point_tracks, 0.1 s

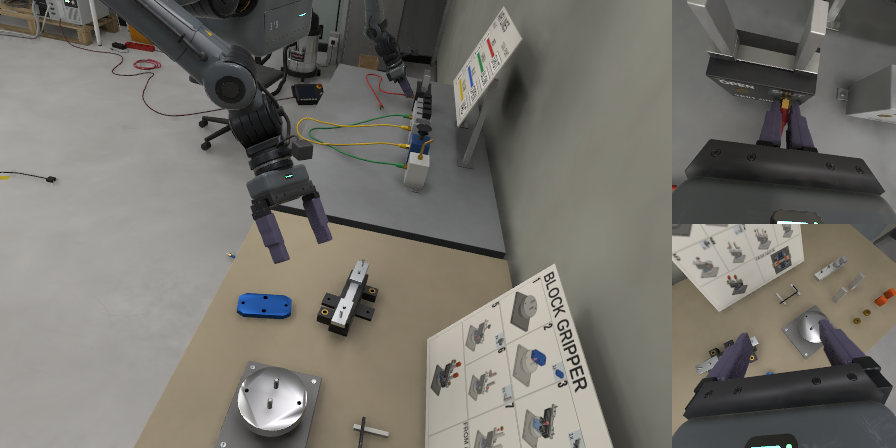R -53 33 720, 35 94 4, -61 26 -75, 94. L 294 -531 1824, 50 74 45, -17 60 -78, 13. Base. Camera 1556, 13 -78 -62
0: (274.8, 172.8, 0.715)
1: (323.8, 233.6, 0.763)
2: (276.4, 254.5, 0.677)
10: (394.8, 65.2, 1.770)
11: (407.6, 93.4, 1.811)
12: (407.9, 90.3, 1.837)
base: (0.000, 0.000, 0.000)

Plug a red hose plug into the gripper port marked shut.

0: (276.9, 172.9, 0.714)
1: (326.0, 233.6, 0.762)
2: (278.8, 254.7, 0.676)
10: (399.4, 65.4, 1.766)
11: (413.2, 92.6, 1.810)
12: (413.4, 90.7, 1.826)
